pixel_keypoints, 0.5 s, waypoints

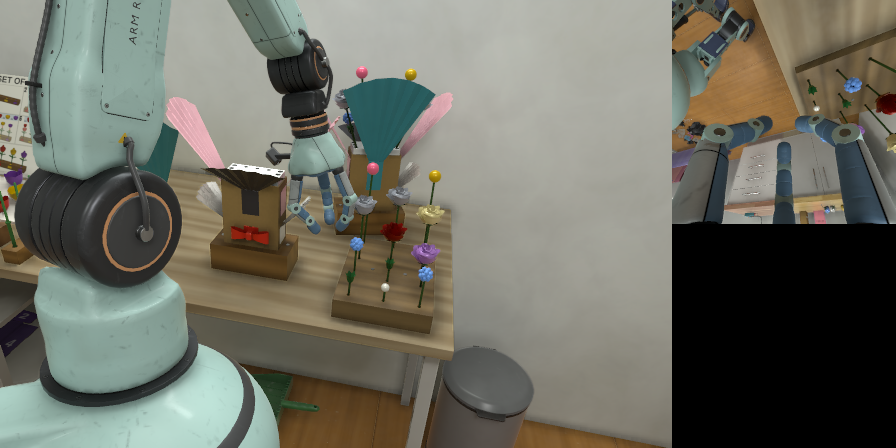R -13 -4 829, 17 92 34, 88 -30 37, 31, tips 0 -24 147, 20 12 146, -20 12 147. Base. Camera 570, 7 -88 -47

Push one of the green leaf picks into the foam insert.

R510432514496536523527532507i500500500m500499500
